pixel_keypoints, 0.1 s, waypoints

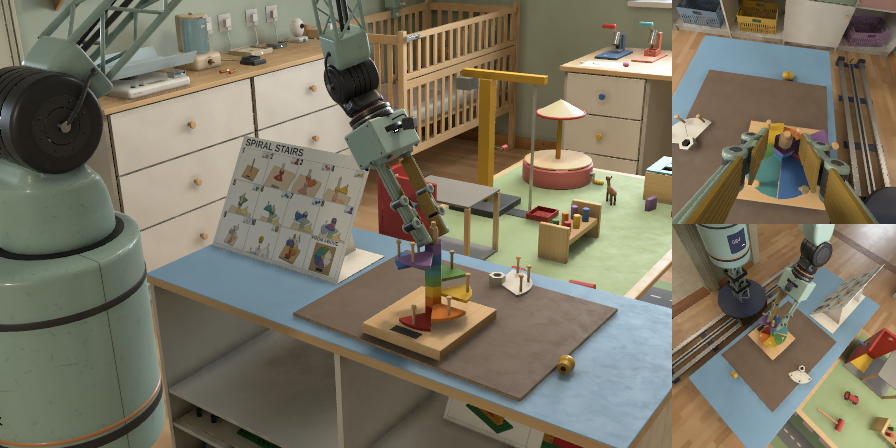R 185 10 1638, 46 89 -3, -65 31 -70, 48. Camera 839, -4 -93 -37

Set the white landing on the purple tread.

R558413507595484507575500507
